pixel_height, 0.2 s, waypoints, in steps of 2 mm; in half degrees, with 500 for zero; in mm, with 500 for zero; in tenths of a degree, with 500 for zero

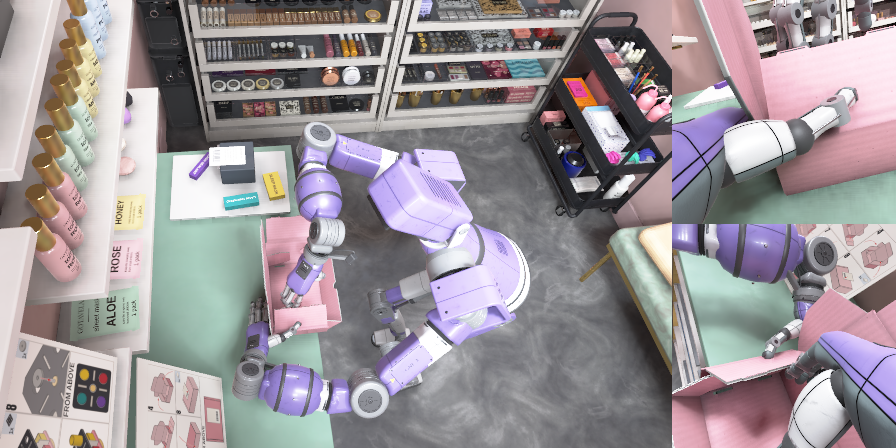R 26 1227 563, 10 99 13, -65 16 -74, 96, tips 15 -12 123, 17 100 126, 2 102 126, -13 107 122. L -60 1348 481, 33 89 33, 28 24 -93, 80, tips 106 -53 70, 26 -142 98, 5 -153 102, -18 -146 97. Base. Camera 2180, 7 84 54, 100 -8 0

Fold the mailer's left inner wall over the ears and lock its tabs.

R307292475500498499500t500500500i506511496m503506499r500500500 L273334412495498504486t479485518i502500500m500500501r500498499 B500500500
